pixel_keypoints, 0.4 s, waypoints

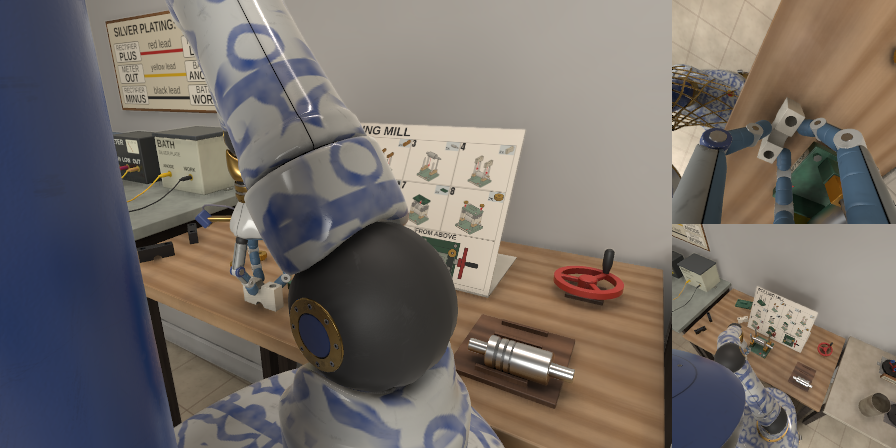R -125 99 755, 4 94 33, 56 -29 77, 34, tips 0 -25 146, 22 13 147, -22 13 147. Base. Camera 383, -4 -94 -33

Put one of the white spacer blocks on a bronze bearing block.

R420490502423592519432584487t500512495i485491493m515491493 B500500500
